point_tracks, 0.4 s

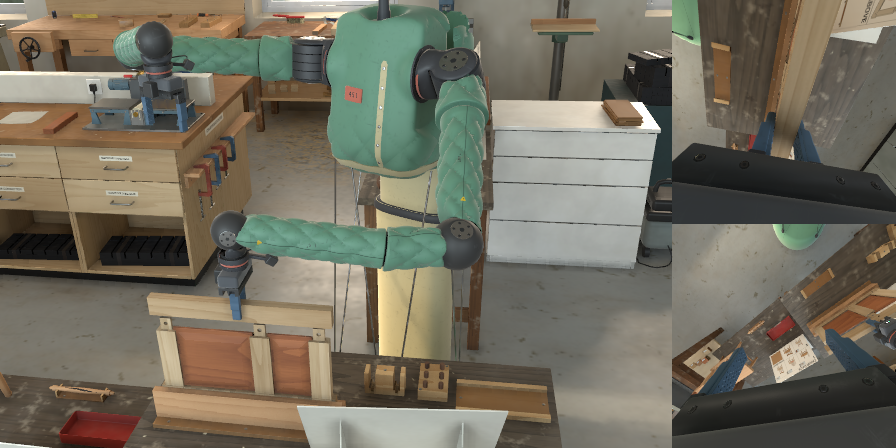R -430 -256 1817, 4 90 44, 82 23 -53, 110. L -224 201 1661, 3 90 44, -18 44 -88, 24. Base. Camera 1231, -4 -90 -44
0: (158.6, 75.2, 1.764)
1: (148.0, 118.1, 1.851)
2: (183.7, 125.9, 1.783)
10: (233.5, 264.5, 1.607)
11: (235.4, 314.8, 1.641)
12: (241.1, 304.4, 1.680)
base: (0.000, 0.000, 0.000)

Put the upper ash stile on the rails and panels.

0: (158.4, 75.4, 1.763)
1: (147.8, 118.3, 1.851)
2: (183.5, 126.2, 1.782)
10: (234.4, 272.4, 1.616)
11: (237.9, 319.3, 1.660)
12: (240.5, 314.5, 1.678)
